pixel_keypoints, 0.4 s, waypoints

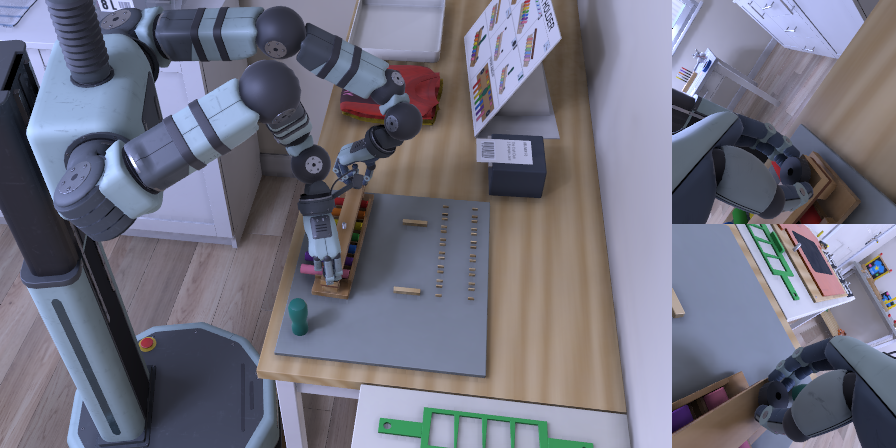R -9 84 1402, 4 70 71, 16 70 -70, 21, tips 12 22 104, 20 55 105, 5 57 105, -8 36 47. L 41 -93 1575, 3 70 71, 96 18 -22, 22, tips 12 -21 104, 20 -55 105, 6 -56 106, -8 -36 47. Base. Camera 1908, -4 -70 -71

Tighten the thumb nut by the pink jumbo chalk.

R491498498491554500497582497t501498500i500502500m500501500r500500500 L518362500530433500507428500t500501500i500498500m500498500r500501500 B500500500
